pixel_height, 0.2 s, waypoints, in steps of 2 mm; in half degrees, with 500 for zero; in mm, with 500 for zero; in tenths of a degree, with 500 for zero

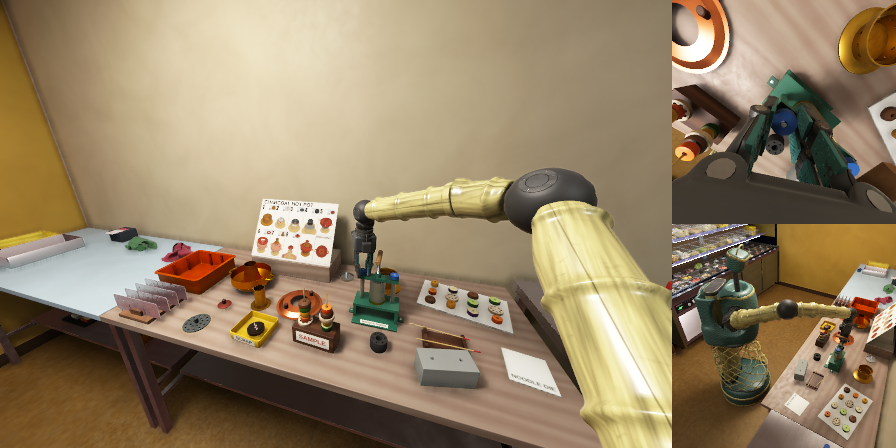R 104 447 765, 0 100 1, 99 0 11, 27. Base. Camera 1452, 0 32 95, 100 0 0

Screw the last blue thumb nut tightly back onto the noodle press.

R362268503500506500494
